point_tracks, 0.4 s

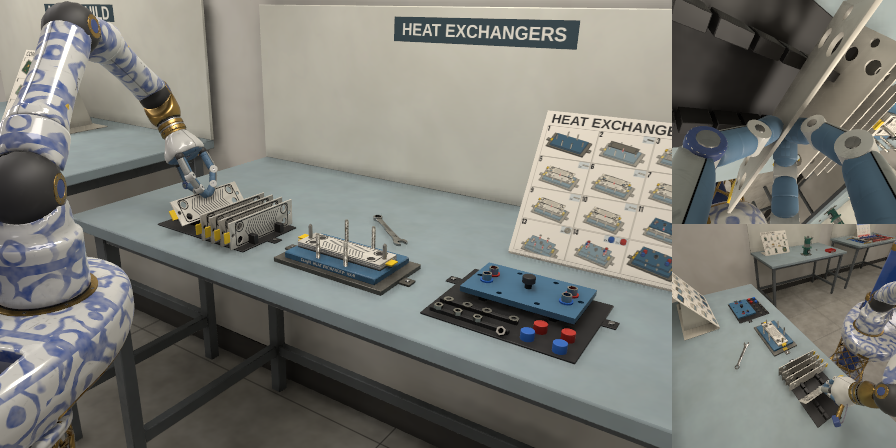R -296 -72 1399, 46 89 -3, 66 -36 -66, 0, tips 0 -9 146, 6 4 146, -5 4 146. Base. Camera 496, -1 -94 -35
0: (180.1, 144.6, 1.402)
1: (201.9, 193.1, 1.405)
2: (206.5, 189.6, 1.392)
3: (0.000, -0.009, 0.146)
4: (0.006, 0.004, 0.146)
5: (-0.005, 0.004, 0.146)
base: (0.000, 0.000, 0.000)

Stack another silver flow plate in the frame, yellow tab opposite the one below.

0: (179.9, 145.1, 1.403)
1: (200.3, 194.8, 1.410)
2: (208.0, 188.8, 1.388)
3: (0.000, 0.007, 0.136)
4: (-0.013, -0.008, 0.131)
5: (0.014, -0.008, 0.131)
